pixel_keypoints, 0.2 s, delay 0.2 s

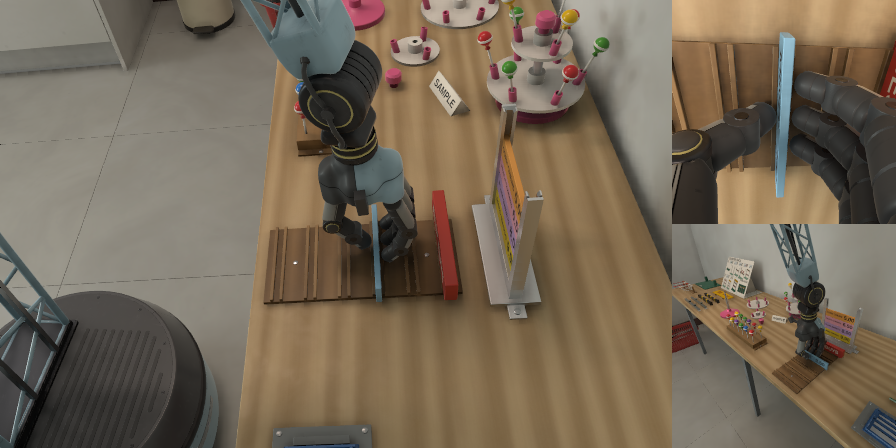R 58 17 934, 19 64 75, 98 -12 -15, 13, tips 0 -19 175, 30 17 178, 0 17 178, -30 17 178. Camera 762, -10 -65 -75

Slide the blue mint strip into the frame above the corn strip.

R525433499528517499548514500t500502500i500498500m500497500r500497500
